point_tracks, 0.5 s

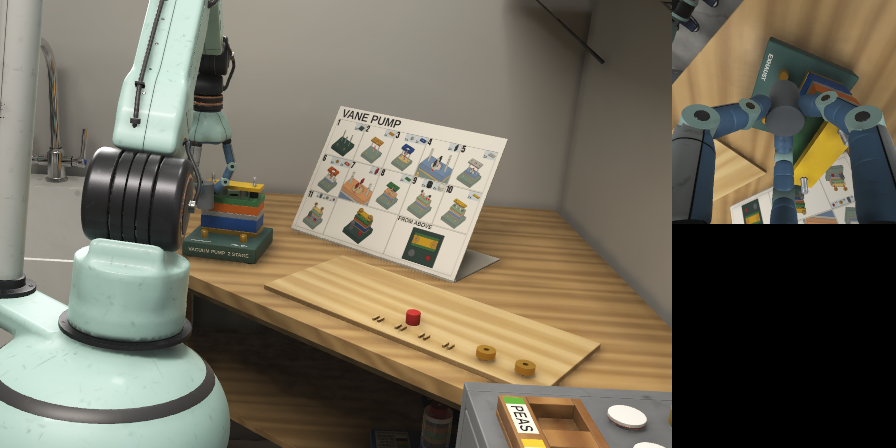R -255 -76 1539, -7 95 31, 32 -27 91, 26, tips 0 -20 146, 18 11 146, -18 10 146. Base. Camera 558, 7 -95 -31
0: (205.8, 123.5, 1.502)
1: (199.2, 186.8, 1.518)
2: (210.1, 181.5, 1.560)
3: (0.000, -0.020, 0.146)
4: (0.018, 0.011, 0.146)
5: (-0.018, 0.010, 0.146)
base: (0.000, 0.000, 0.000)

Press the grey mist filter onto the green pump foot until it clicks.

0: (205.7, 138.9, 1.510)
1: (200.8, 200.7, 1.533)
2: (208.2, 196.9, 1.561)
3: (0.000, 0.005, 0.131)
4: (-0.012, -0.008, 0.123)
5: (0.014, -0.006, 0.123)
